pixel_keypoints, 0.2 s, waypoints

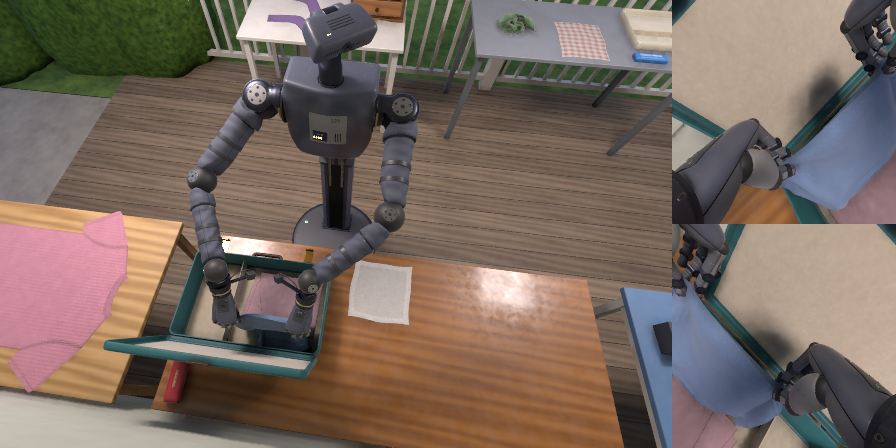R -341 327 1153, 1 49 87, 12 87 -49, 0, tips 16 35 125, 21 51 126, 2 47 125, -12 47 122, -28 49 110. L -134 351 1139, -1 50 87, 37 -81 46, 0, tips 16 -36 125, 22 -51 126, 6 -51 127, -13 -48 122, -28 -49 109. Base. Camera 1392, 0 -47 -88

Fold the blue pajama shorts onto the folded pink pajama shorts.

R393621518403632516403640516t504537481i497477489m503490494r500501500l500500500 L458634519462646515461649519t504462481i497523489m499513492r500500500l500500500 B500500500
